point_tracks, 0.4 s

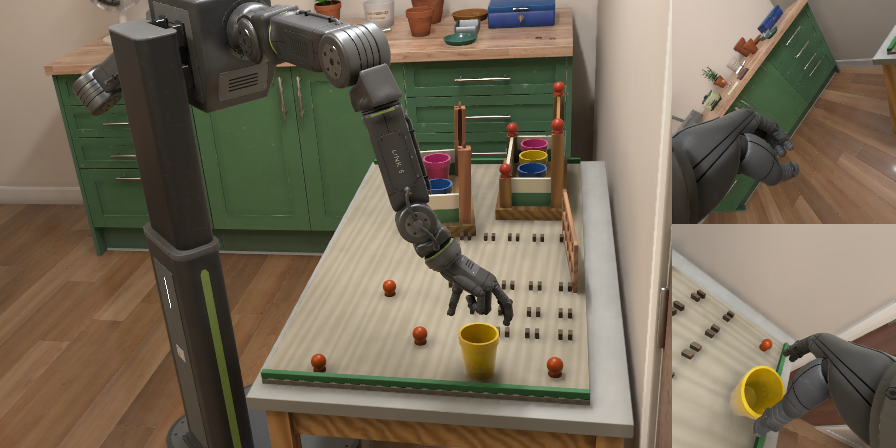R 246 155 1440, 11 89 43, 92 8 -39, 81, tips 13 -9 104, 19 88 105, 5 89 105, -8 34 55, -18 33 50. L -336 -357 2386, 8 89 45, -53 42 -74, 16, tips 12 -25 105, 20 -53 106, 5 -54 105, -8 -34 56, -18 -33 50. Base. Camera 910, -10 -90 -43
0: (475.4, 251.8, 1.388)
1: (449.4, 309.6, 1.460)
2: (506.9, 316.8, 1.420)
3: (0.013, -0.009, 0.104)
4: (0.019, 0.088, 0.105)
5: (0.005, 0.089, 0.105)
6: (-0.008, 0.034, 0.055)
7: (-0.018, 0.033, 0.050)
10: (211.1, 56.6, 2.333)
11: (213.3, 99.8, 2.373)
12: (221.1, 96.0, 2.399)
13: (0.012, -0.025, 0.105)
14: (0.020, -0.053, 0.106)
15: (0.005, -0.054, 0.105)
16: (-0.008, -0.034, 0.056)
17: (-0.018, -0.033, 0.050)
base: (0.000, 0.000, 0.000)

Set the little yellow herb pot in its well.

0: (475.3, 256.4, 1.390)
1: (449.3, 313.9, 1.461)
2: (506.5, 321.7, 1.421)
3: (0.013, -0.009, 0.103)
5: (0.006, 0.089, 0.105)
10: (211.1, 56.7, 2.333)
11: (213.2, 99.8, 2.373)
12: (221.1, 96.1, 2.400)
15: (0.004, -0.054, 0.105)
16: (-0.008, -0.034, 0.055)
